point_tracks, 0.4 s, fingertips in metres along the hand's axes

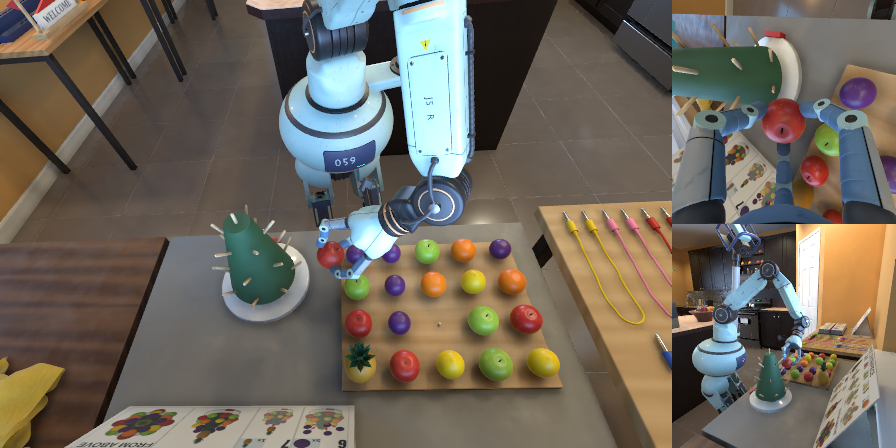R -4 54 636, -62 39 68, 74 59 34, 46, tips 0 -30 146, 26 13 146, -29 16 146. Base. Camera 1426, -7 -60 -80
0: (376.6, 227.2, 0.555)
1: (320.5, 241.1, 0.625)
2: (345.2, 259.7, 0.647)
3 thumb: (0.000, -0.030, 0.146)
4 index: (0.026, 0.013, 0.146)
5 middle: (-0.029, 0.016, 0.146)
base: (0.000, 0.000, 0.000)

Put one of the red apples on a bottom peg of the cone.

0: (356.0, 229.3, 0.582)
1: (303.8, 241.2, 0.649)
2: (320.8, 256.9, 0.667)
3 thumb: (0.000, -0.016, 0.141)
4 index: (0.008, 0.005, 0.139)
5 middle: (-0.009, 0.004, 0.138)
